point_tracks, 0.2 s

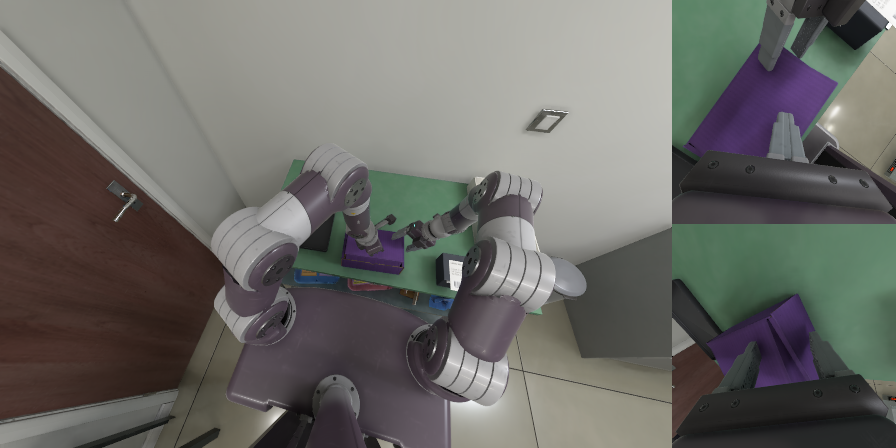R 258 72 874, -48 35 81, 76 62 19, 68. L 151 86 808, 40 37 84, 28 82 -50, 0. Base. Camera 1710, 0 -52 -85
0: (426.1, 231.7, 0.778)
1: (393.1, 234.4, 0.866)
2: (409.1, 248.1, 0.883)
10: (367.5, 235.9, 0.707)
11: (377.9, 249.2, 0.803)
12: (375.8, 244.3, 0.813)
base: (0.000, 0.000, 0.000)

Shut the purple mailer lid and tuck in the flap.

0: (429.9, 231.0, 0.763)
1: (396.2, 233.7, 0.852)
2: (412.3, 247.7, 0.869)
10: (366.3, 240.3, 0.721)
11: (376.6, 252.8, 0.816)
12: (374.6, 248.0, 0.826)
